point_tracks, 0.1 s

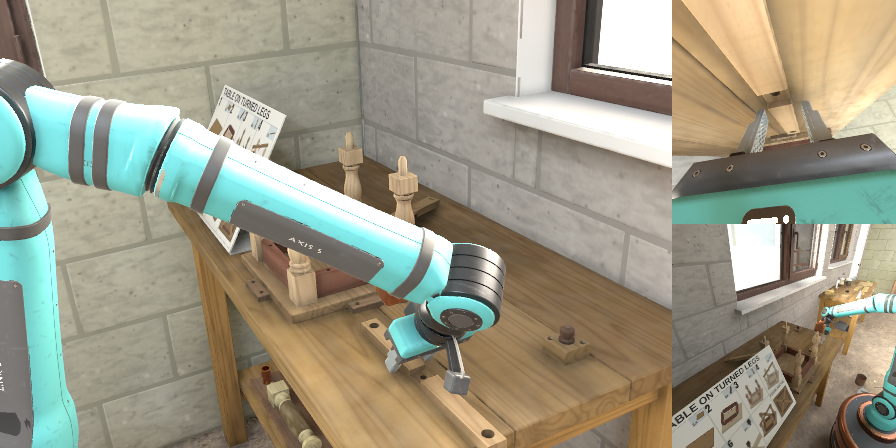R 107 194 943, -20 53 82, -90 22 -37, 48. Base. Camera 570, -7 -92 -39
0: (436.1, 322.7, 0.845)
1: (429.0, 349.7, 0.955)
2: (388.6, 363.7, 0.931)
base: (0.000, 0.000, 0.000)

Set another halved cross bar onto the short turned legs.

0: (435.9, 324.5, 0.845)
1: (428.9, 351.4, 0.956)
2: (388.6, 365.4, 0.932)
